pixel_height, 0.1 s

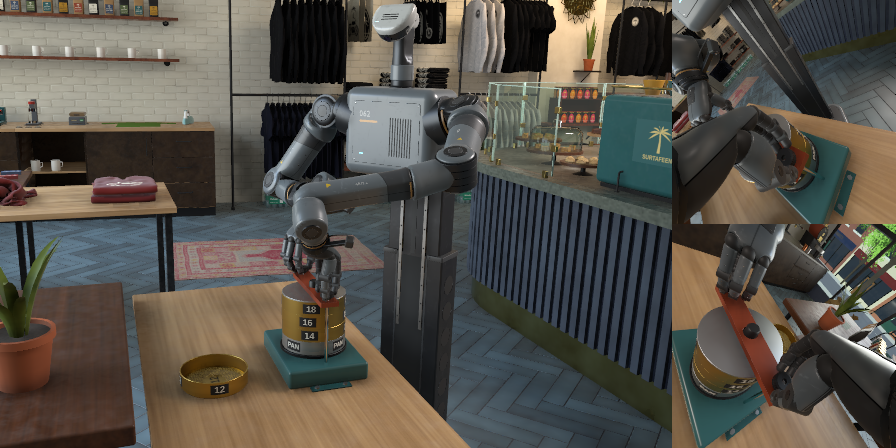R -75 518 1673, 0 100 0, -62 0 -78, 28, tips 15 24 123, 25 68 125, 6 69 125, -14 62 121. L -7 518 1477, 0 100 0, -25 0 -97, 28, tips 16 -23 124, 25 -67 125, 6 -69 125, -14 -64 121. Base. Camera 746, 0 23 97, 100 -2 0

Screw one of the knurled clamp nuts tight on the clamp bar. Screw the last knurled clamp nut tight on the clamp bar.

R303265228500449500512t500492500i501508500m500508500r499512500 L328290227500455500512t501508500i501492500m500493500r499489500 B500500500
